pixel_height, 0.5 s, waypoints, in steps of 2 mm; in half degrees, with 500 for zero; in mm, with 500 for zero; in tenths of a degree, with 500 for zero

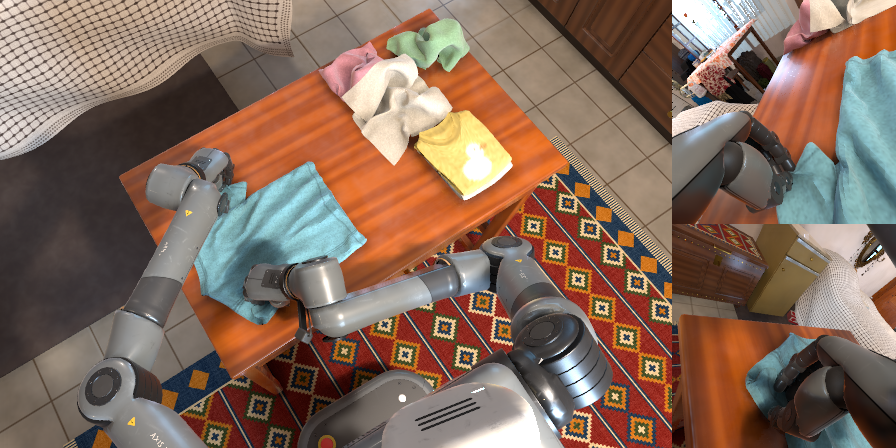R -140 1055 249, 0 100 1, -96 -1 27, 16, tips 17 30 123, 25 63 125, 6 64 125, -14 63 121. L -251 1060 501, 0 100 1, -26 1 -97, 0, tips 16 -44 119, 24 -56 123, 6 -56 122, -13 -56 121. Base. Camera 1834, -1 93 36, 100 1 0

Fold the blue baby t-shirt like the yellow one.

R269299388500500499501t500500500i500501500m500500500r500501500 L221182387500500500500t504476489i499518494m500509498r500505500 B500500500
